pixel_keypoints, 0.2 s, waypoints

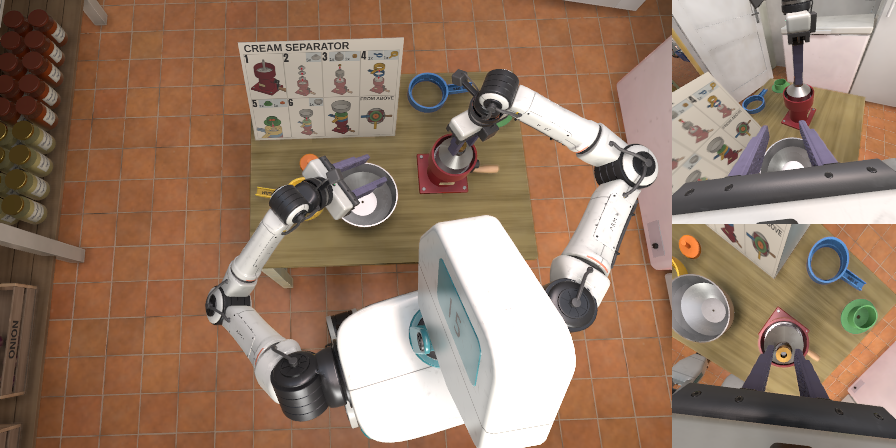R 306 -193 1100, 0 23 97, 87 -49 11, 38. L 83 -123 1047, 67 -33 66, 57 80 -19, 56. Base. Camera 1979, 0 -23 -97

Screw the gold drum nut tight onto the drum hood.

R638348500618395498629367502 L500441500 B500500500
